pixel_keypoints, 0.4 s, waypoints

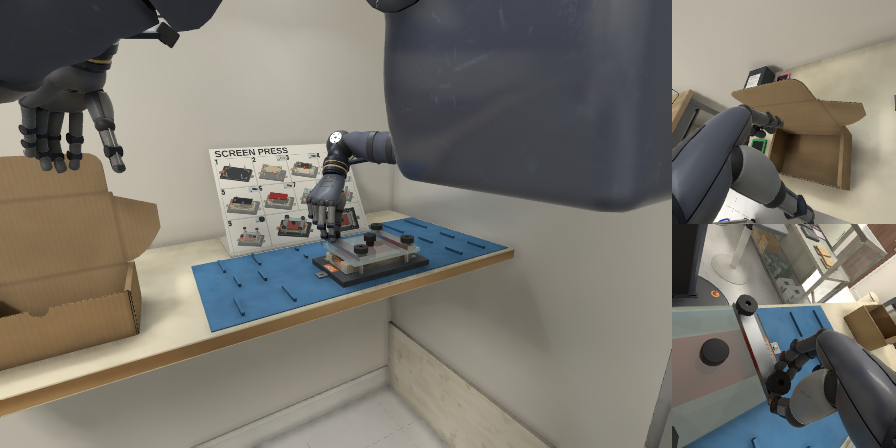R -6 22 777, 3 96 27, -37 26 -89, 24, tips 16 28 124, 24 70 125, 6 64 124, -10 40 65, -21 39 58. L -342 -85 466, 3 96 27, 90 10 -43, 96, tips 15 12 123, 21 -106 124, 4 -106 125, -13 -107 122, -28 -104 102. Camera 301, -3 -96 -27

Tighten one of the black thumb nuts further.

R495436500499510489495515511t504535484i497477493m499488495r500500497l501501495 L236269500
